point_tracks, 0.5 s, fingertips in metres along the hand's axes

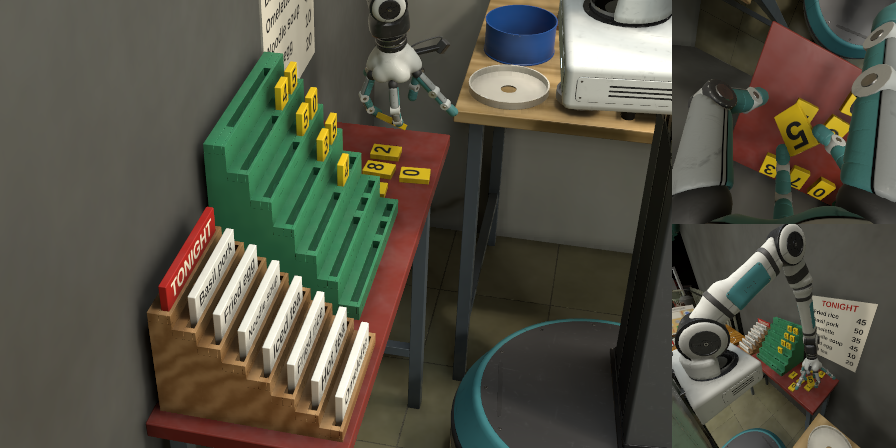R 125 -233 2213, 13 70 70, -66 59 -47, 68, tips 0 -40 147, 108 -35 134, 26 33 147, -26 34 147, -112 -37 130. Base. Camera 1191, -1 -82 -58
0: (392.2, 55.8, 2.130)
1: (412.0, 93.1, 2.234)
2: (383.8, 116.9, 2.193)
3 thumb: (0.000, -0.040, 0.147)
4 index: (0.108, -0.035, 0.134)
5 middle: (0.026, 0.033, 0.147)
6 ring: (-0.026, 0.034, 0.147)
7 little: (-0.112, -0.037, 0.130)
base: (0.000, 0.000, 0.000)

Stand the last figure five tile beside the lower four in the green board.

0: (394.8, 54.7, 2.033)
1: (405.1, 108.6, 2.118)
2: (370.7, 114.7, 2.090)
4 index: (0.113, -0.036, 0.129)
5 middle: (0.021, 0.033, 0.147)
6 ring: (-0.021, 0.033, 0.147)
7 little: (-0.113, -0.037, 0.129)
